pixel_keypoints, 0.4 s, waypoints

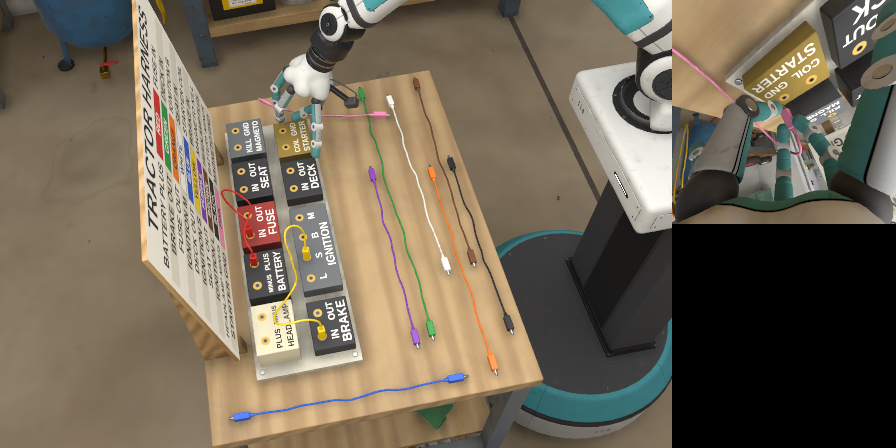R -100 -231 1460, -45 56 69, -87 -12 -47, 20, tips 0 -17 146, 112 -37 129, 11 15 148, -11 14 147, -112 -36 130. Base. Camera 1171, -5 -55 -84

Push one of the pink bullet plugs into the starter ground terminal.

R476275499457338497446334502t500499500i500500500m485497494r515498495l499500499 B500500500
